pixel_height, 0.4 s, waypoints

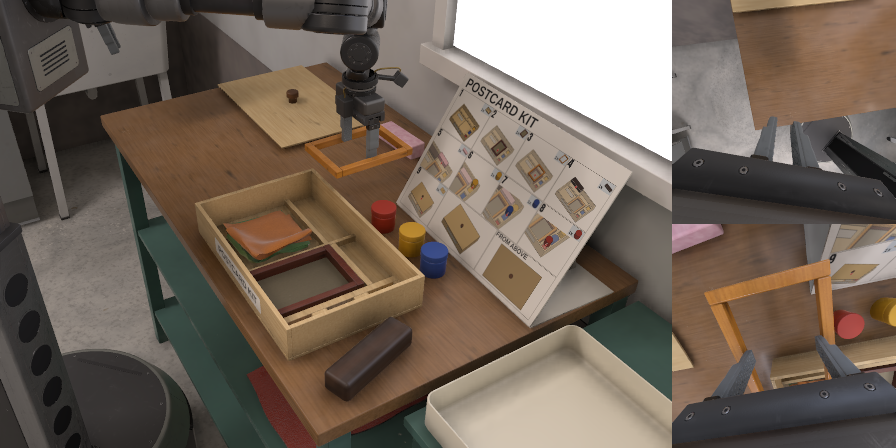R 44 717 1261, 0 100 0, 51 0 -86, 84. L -522 637 1588, 26 97 4, 16 -1 -99, 20. Base. Camera 842, 0 59 81, 100 0 0

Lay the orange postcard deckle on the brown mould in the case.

R342168128500500501510 L113045206500500500500 B500500500
